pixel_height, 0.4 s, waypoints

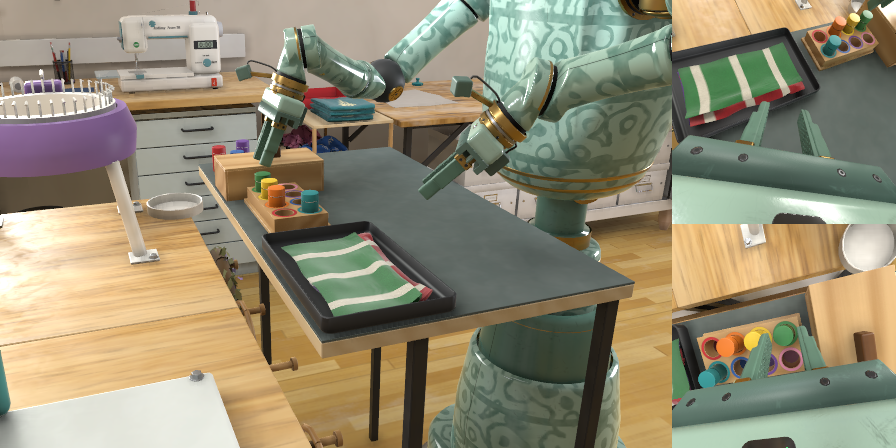R -133 332 1227, -35 93 -14, -36 0 93, 35. L 143 304 969, -69 71 16, 24 1 97, 39. Base. Camera 427, 0 35 94, 100 -1 0

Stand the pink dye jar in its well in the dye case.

R266125127500500500503 L430184123 B500500500
